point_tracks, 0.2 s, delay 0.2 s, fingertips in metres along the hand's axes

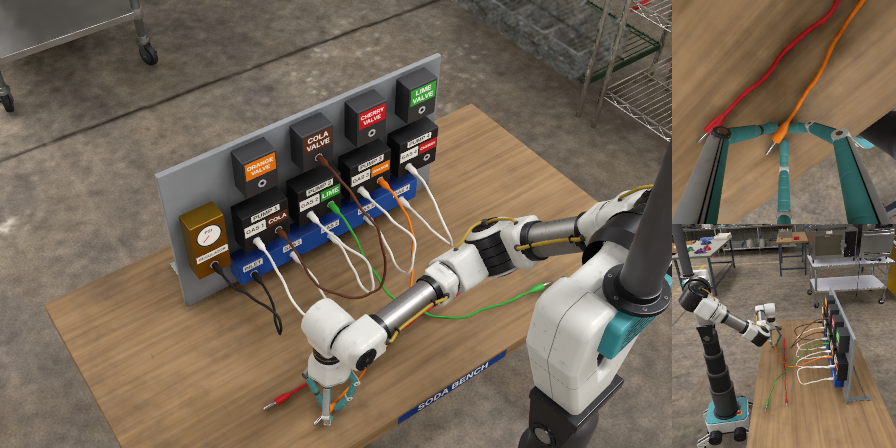R -11 381 1675, 1 68 73, 79 44 -43, 19, tips 0 -17 200, 12 7 200, -15 9 200. Base. Camera 1492, -1 -69 -73
0: (328.7, 376.1, 1.588)
1: (322.2, 403.0, 1.684)
2: (337.1, 413.2, 1.667)
3 thumb: (0.000, -0.017, 0.200)
4 index: (0.012, 0.007, 0.200)
5 middle: (-0.015, 0.009, 0.200)
base: (0.000, 0.000, 0.000)

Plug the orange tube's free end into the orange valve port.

0: (328.0, 373.3, 1.583)
1: (321.6, 400.4, 1.679)
2: (336.6, 410.6, 1.662)
3 thumb: (0.000, 0.012, 0.188)
4 index: (-0.016, -0.011, 0.185)
5 middle: (0.012, -0.010, 0.187)
